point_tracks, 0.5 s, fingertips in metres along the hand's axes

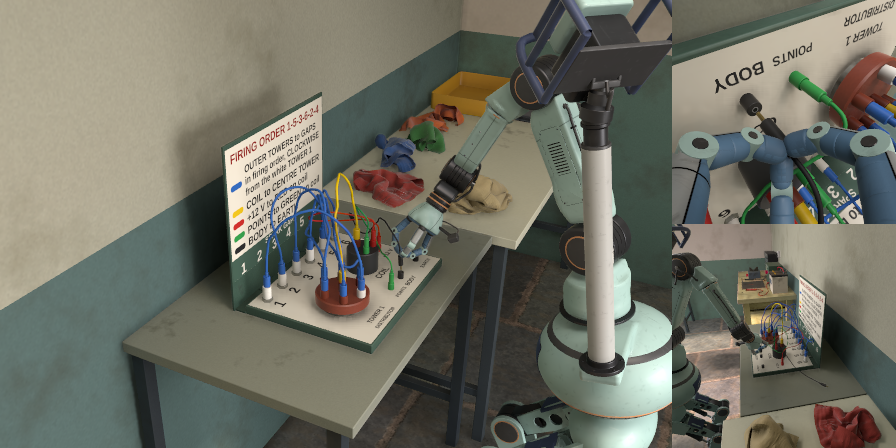R 164 79 1906, -57 81 12, -73 -44 -52, 1, tips 0 -6 131, 9 3 133, -9 3 133. Base. Camera 1048, 0 -89 -47
0: (427.0, 215.7, 1.893)
1: (402.3, 255.9, 1.912)
2: (396.6, 252.5, 1.901)
3 thumb: (0.000, -0.006, 0.131)
4 index: (0.009, 0.003, 0.133)
5 middle: (-0.009, 0.003, 0.133)
base: (0.000, 0.000, 0.000)

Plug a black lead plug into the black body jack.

0: (433.7, 219.1, 1.890)
1: (405.2, 256.9, 1.910)
2: (400.4, 253.3, 1.898)
3 thumb: (0.000, 0.000, 0.127)
4 index: (-0.004, -0.003, 0.123)
5 middle: (0.005, -0.003, 0.123)
